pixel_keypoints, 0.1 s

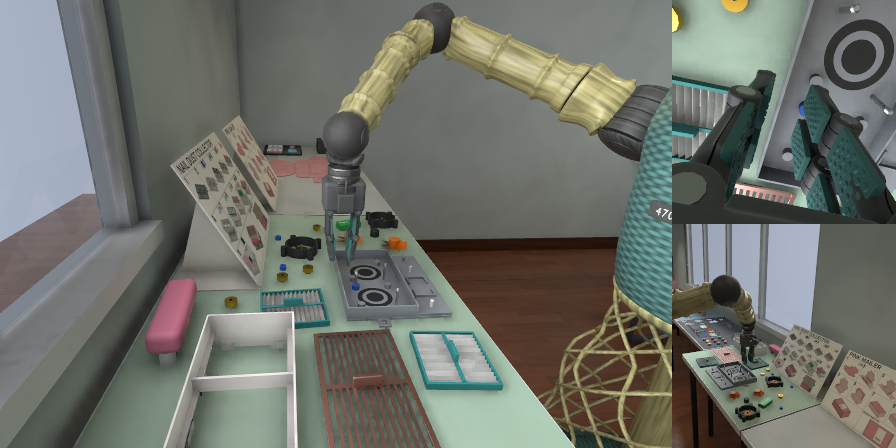R 10 50 788, -4 93 36, 99 -1 12, 26. Base. Camera 426, 4 -93 -36

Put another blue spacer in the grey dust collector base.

R482451534471531532491531532 B500500500
